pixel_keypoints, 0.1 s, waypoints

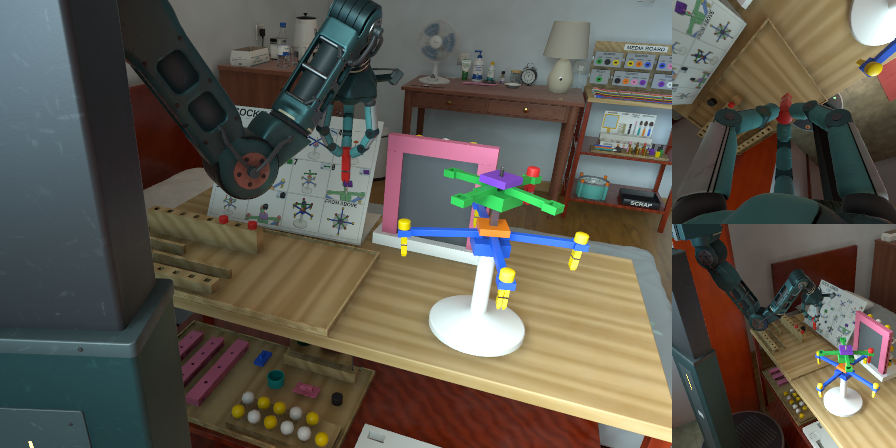R 19 -137 924, -5 85 53, -4 53 -85, 15, tips 0 -15 151, 14 8 151, -13 8 151. Base. Camera 1340, 3 -91 -42

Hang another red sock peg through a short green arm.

R571266412566371412562378424t500512494i485491491m516491490 B500500500
